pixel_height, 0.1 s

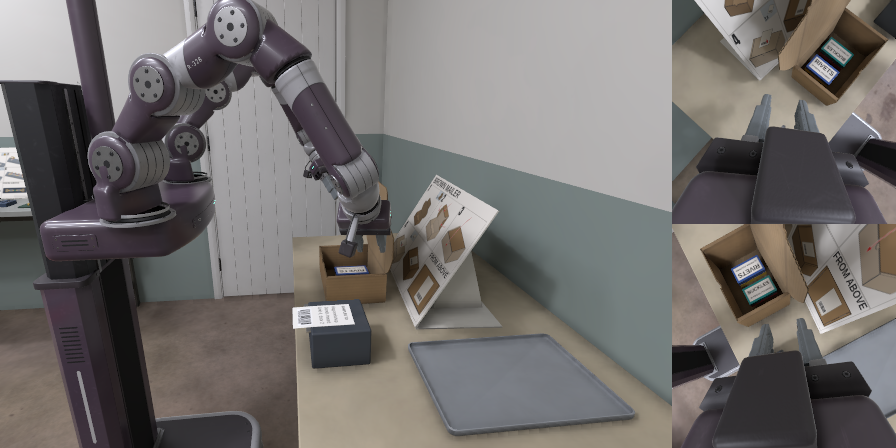R 73 270 741, 20 76 62, 97 -7 -23, 36. L 17 253 1161, 48 75 -45, -77 12 -63, 36. Base. Camera 459, 0 29 96, 100 0 0

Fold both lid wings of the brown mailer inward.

R380242192505490501500 L347195199494516501500 B500500500
